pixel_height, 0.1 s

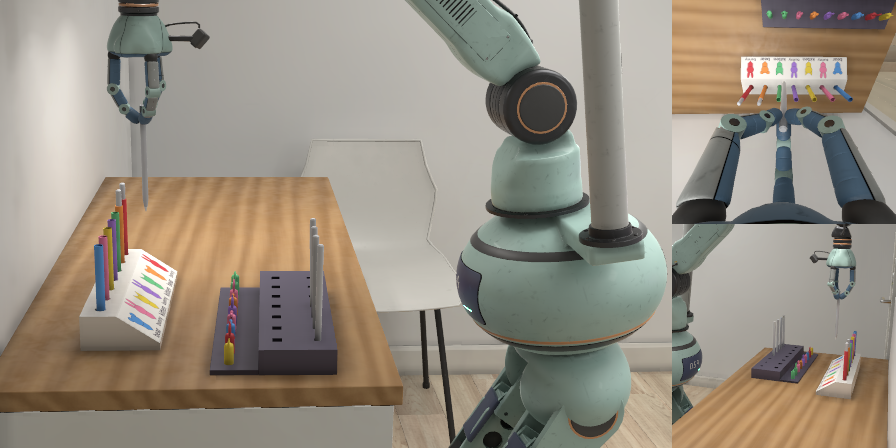R -289 255 1589, 0 100 0, -43 0 -90, 3, tips 0 -11 145, 8 5 145, -7 4 146. Base. Camera 558, 0 26 97, 100 -2 0

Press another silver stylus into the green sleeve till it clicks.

R118108310500500501499t500514492i483489487m519489487
